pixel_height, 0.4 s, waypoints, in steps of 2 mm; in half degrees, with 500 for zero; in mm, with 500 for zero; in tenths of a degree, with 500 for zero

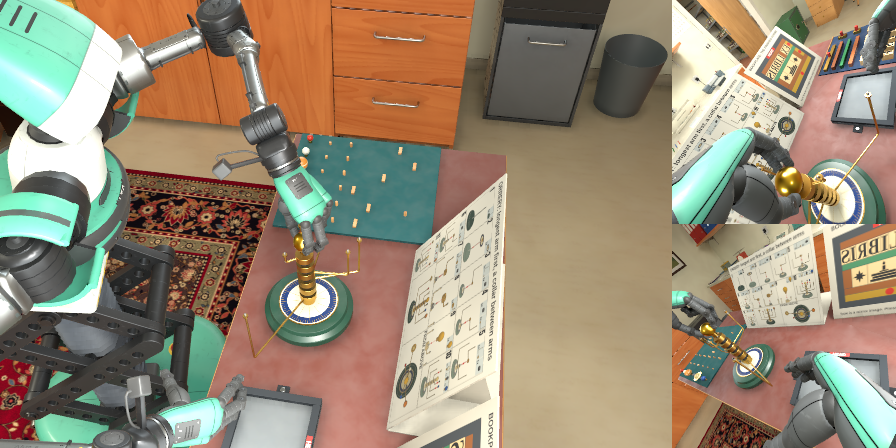R -233 946 519, -14 48 87, 96 27 1, 96, tips 15 -12 123, 21 106 124, 4 106 125, -13 107 122, -28 104 102. L -77 896 768, 2 100 1, -63 0 78, 29, tips 15 -23 124, 25 -67 126, 6 -67 125, -10 -41 58, -22 -41 53. Base. Camera 1869, -2 74 67, 100 2 0

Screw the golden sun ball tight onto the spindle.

R202378462t500500500i500500500r500500500 L302240486501592502486t500486497i498508497m500505498r500499499l500499499 B500500500
